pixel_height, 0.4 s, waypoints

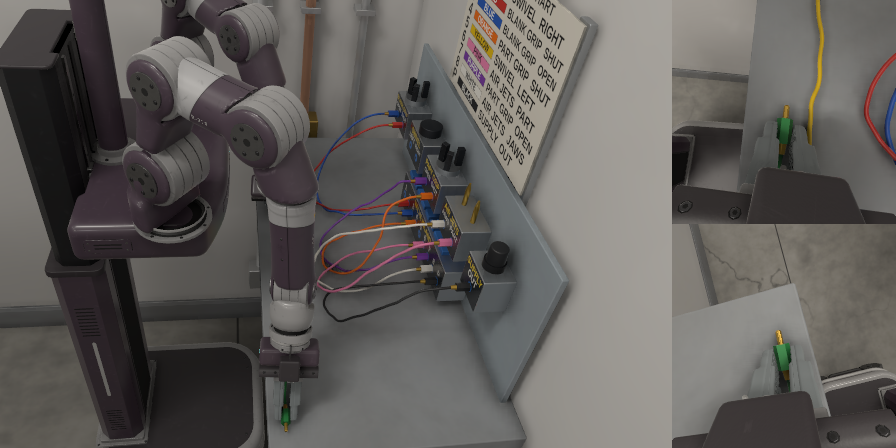R -3 871 523, 1 90 -44, -100 -1 -5, 15. L -69 870 1077, -2 81 59, 100 0 4, 15. Base. Camera 888, 6 65 76, 100 -9 0

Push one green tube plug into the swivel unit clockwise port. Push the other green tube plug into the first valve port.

R285407023500499500485 L273198024499500500485 B500500500
